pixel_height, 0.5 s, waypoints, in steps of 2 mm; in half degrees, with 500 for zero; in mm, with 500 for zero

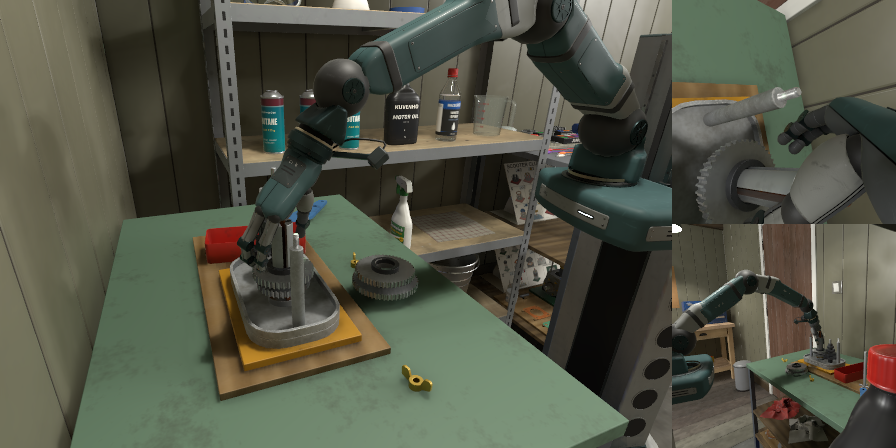R -80 256 535, -16 94 31, -60 16 -79, 78, tips 15 0 125, 24 93 125, 7 94 125. Camera 1176, 0 38 92, 100 -1 0

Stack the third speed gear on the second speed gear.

R280266442500500500501t500499500i500500500m500500500
